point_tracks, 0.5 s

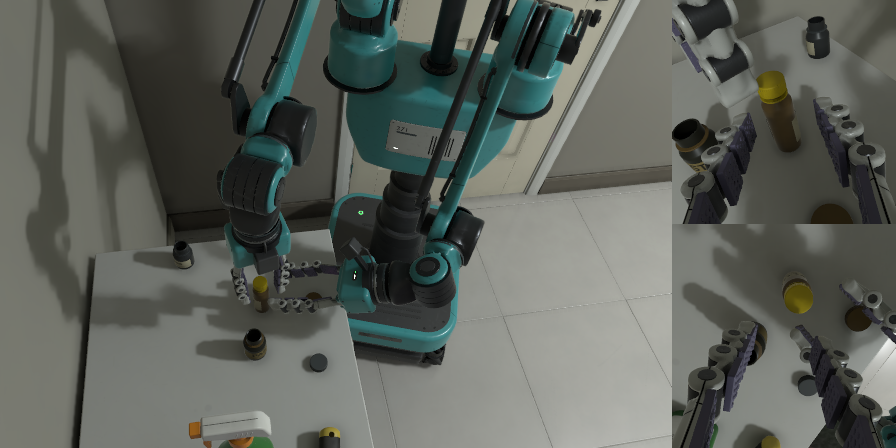R -119 101 925, -6 59 80, 92 -28 28, 45. L -89 109 987, -94 8 34, 15 -79 60, 50. Camera 934, 6 -59 -80
0: (257.4, 244.2, 0.828)
1: (241.2, 292.5, 0.916)
2: (280.1, 279.9, 0.934)
10: (349.4, 283.7, 0.946)
11: (287.3, 269.7, 1.008)
12: (279.0, 304.5, 0.966)

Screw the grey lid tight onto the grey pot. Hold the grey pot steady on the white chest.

0: (294.4, 295.5, 0.815)
1: (278.0, 345.9, 0.897)
2: (309.2, 320.5, 0.926)
10: (343.6, 223.3, 0.976)
11: (279.6, 222.6, 1.029)
12: (278.9, 257.5, 0.986)
